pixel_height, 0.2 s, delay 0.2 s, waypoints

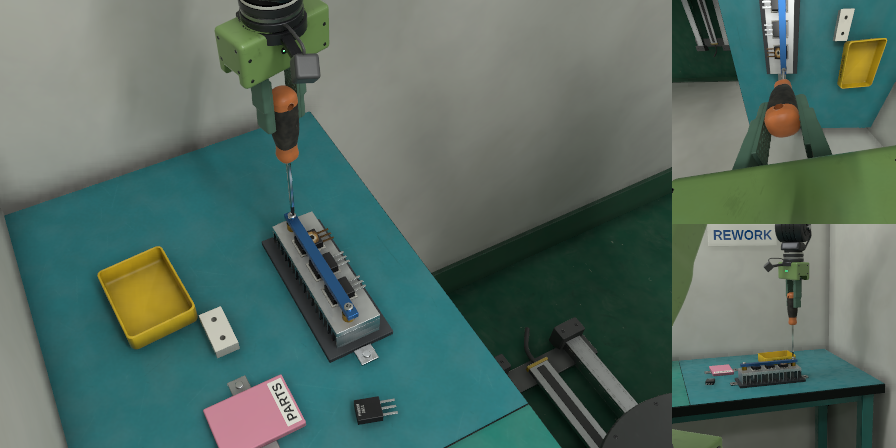R -67 539 612, 0 100 0, -76 0 -65, 31. Base. Camera 769, -1 76 65, 100 1 0

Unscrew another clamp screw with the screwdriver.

R284119231500610500469 B500500500
